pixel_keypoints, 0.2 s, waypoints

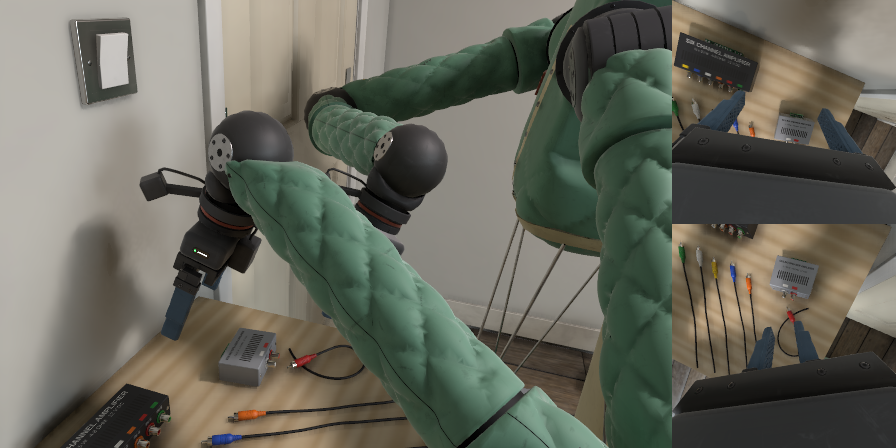R -10 100 673, -48 85 22, -31 -39 87, 29. L -173 95 632, -41 81 42, 17 -39 91, 102. Camera 473, 5 -91 -41

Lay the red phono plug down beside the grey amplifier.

R538494499498627500487597500 L389495500
